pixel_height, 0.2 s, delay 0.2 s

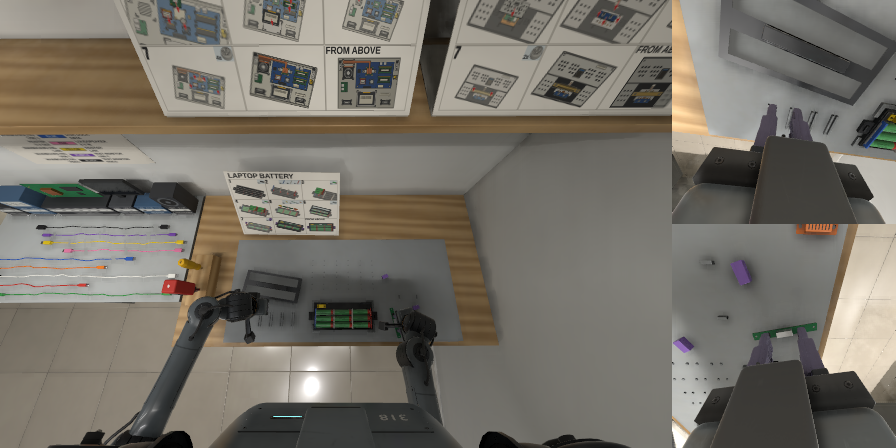R 234 896 -41, 0 100 0, 21 0 -98, 38. L -272 873 11, 0 100 0, 100 0 1, 22. Base. Head 0 69. Camera 947, 0 93 36, 100 0 0

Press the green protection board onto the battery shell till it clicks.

R397322026500500500500 L260307074 B500500500 E500500
